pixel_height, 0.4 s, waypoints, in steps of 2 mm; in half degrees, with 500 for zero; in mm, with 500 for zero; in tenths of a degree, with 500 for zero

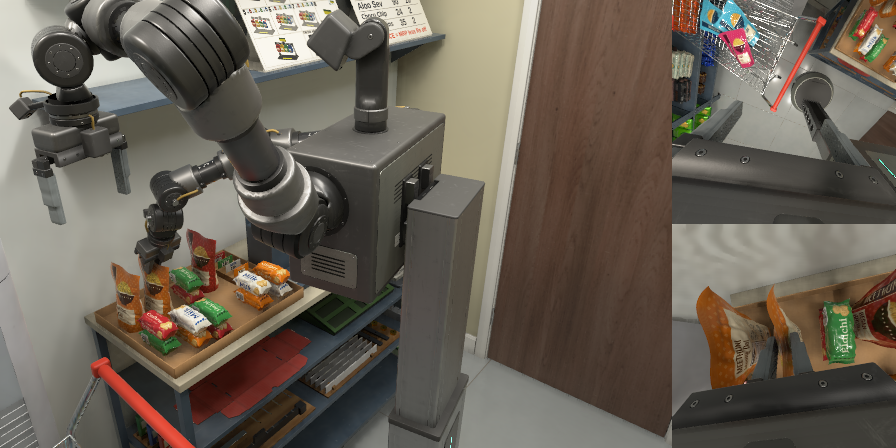R -505 812 1351, -37 88 29, 62 0 78, 19. L -362 348 772, 0 100 0, 47 0 88, 110. Base. Camera 1822, 0 45 89, 100 0 0

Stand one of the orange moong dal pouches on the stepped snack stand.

R151265506500500500481 L091199737 B500500500
